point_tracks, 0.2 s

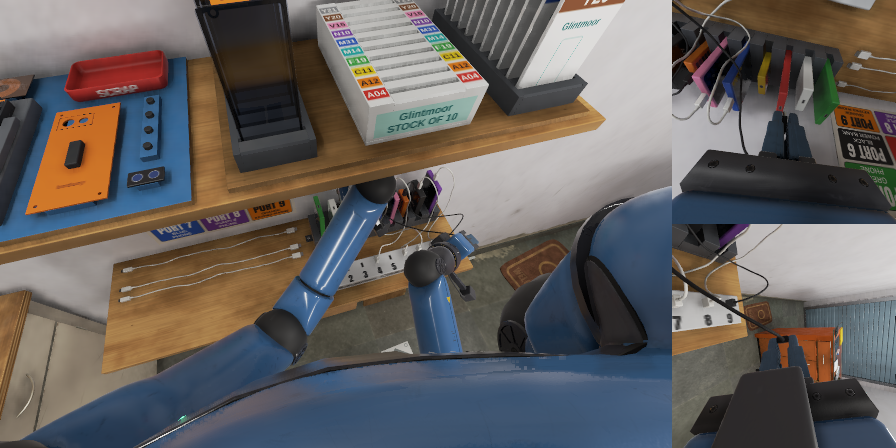R 325 48 725, 69 -18 70, 46 -63 -62, 15. L 41 -63 759, -13 3 99, -96 23 -14, 9. Base. Camera 839, 0 -52 -86
0: (446.1, 254.7, 0.641)
1: (461.9, 246.5, 0.735)
2: (472.4, 238.1, 0.714)
10: (361.5, 191.9, 0.640)
11: (345.7, 199.6, 0.757)
12: (356.4, 197.1, 0.761)
base: (0.000, 0.000, 0.000)

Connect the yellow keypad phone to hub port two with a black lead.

0: (446.4, 254.8, 0.641)
1: (464.3, 244.8, 0.731)
2: (470.4, 240.0, 0.719)
10: (367.3, 186.8, 0.645)
11: (352.4, 194.8, 0.762)
12: (359.7, 193.1, 0.765)
